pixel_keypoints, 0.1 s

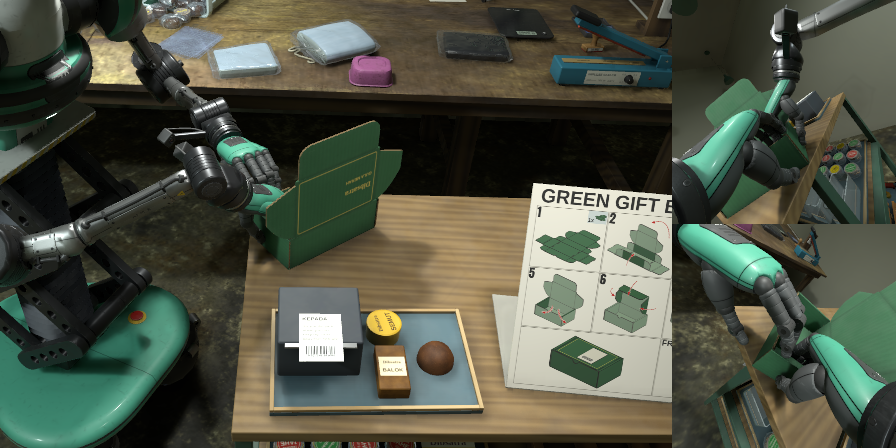R -124 20 1206, -1 75 66, 77 -41 48, 3, tips 15 40 122, 19 58 125, 3 59 124, -12 60 121, -29 59 109. L -150 -34 1235, 32 95 1, -41 12 90, 55, tips 15 -14 125, 21 -89 125, 4 -79 125, -12 -80 122, -28 -82 109. Base. Camera 1639, 6 -77 -64

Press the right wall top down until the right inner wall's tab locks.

R425438502425522503433516501t506528485i501484493m501489494r500497499l501497499 L396383502411480501423476513t500497500i499509501m500502500r500503500l500503500 B500500500
